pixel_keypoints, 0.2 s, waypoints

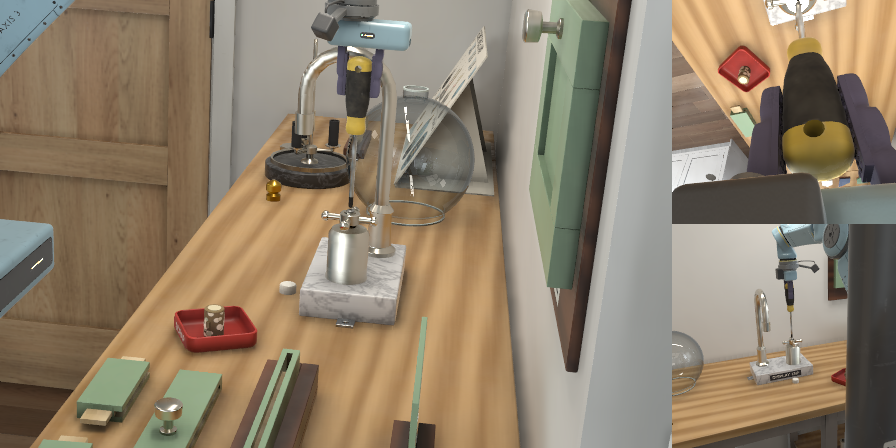R 14 -181 1400, -6 95 30, 99 10 -13, 31. Base. Camera 1415, 6 -95 -32

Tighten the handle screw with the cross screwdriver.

R514162499501301497516302502 B500500500
